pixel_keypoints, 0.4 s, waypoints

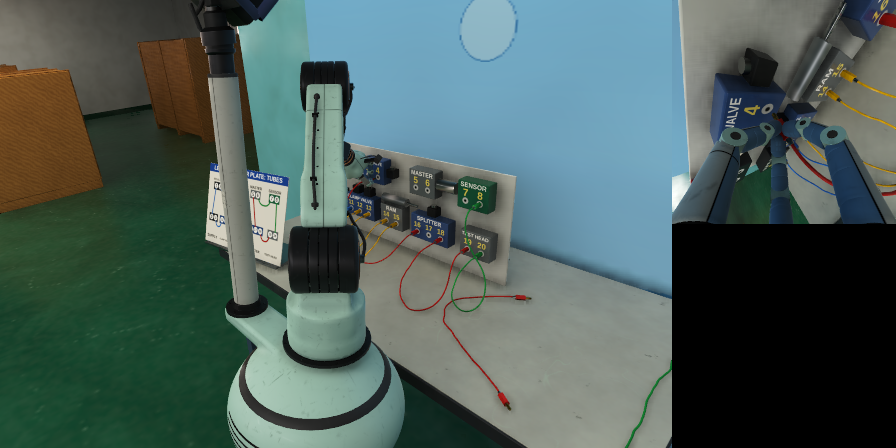R 107 -150 1461, 50 34 80, -52 85 -3, 5, tips 0 -11 147, 9 2 143, -12 -1 144. Base. Camera 738, -7 -91 -41

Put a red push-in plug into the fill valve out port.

R517412503536423505531438506t500502500i479493484m521497487 B501501500
